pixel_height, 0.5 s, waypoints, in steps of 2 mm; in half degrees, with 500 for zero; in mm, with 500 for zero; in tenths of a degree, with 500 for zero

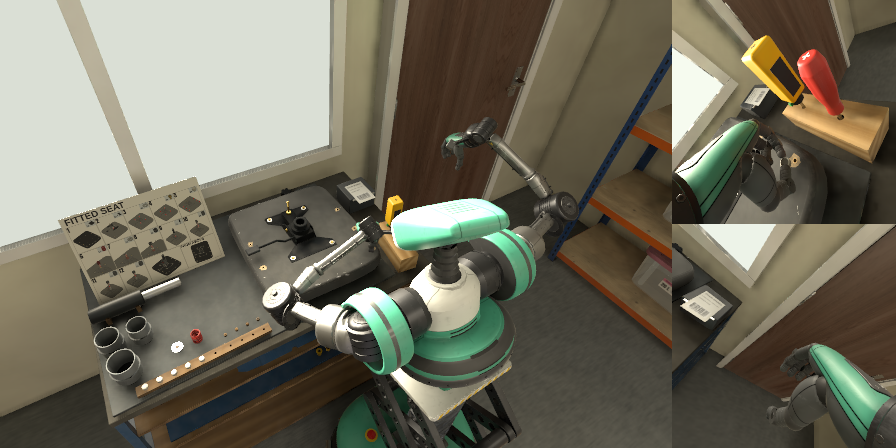R 423 859 1184, 11 99 9, -40 -4 92, 55, tips 15 12 125, 21 82 126, 4 82 126, -13 83 122, -28 85 109. L 141 1056 958, -1 100 4, -8 4 -100, 4, tips 17 -33 107, 19 -59 108, 6 -45 64, -10 -43 57, -22 -41 52. Base. Camera 1914, 1 71 71, 100 -2 0

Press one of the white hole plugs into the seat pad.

R451160528500500500501t500500500i500500500m500500500r500500500l500500500 L372244428500500500497t500497498i501504498m500500500r500500500l500500499 B500500500
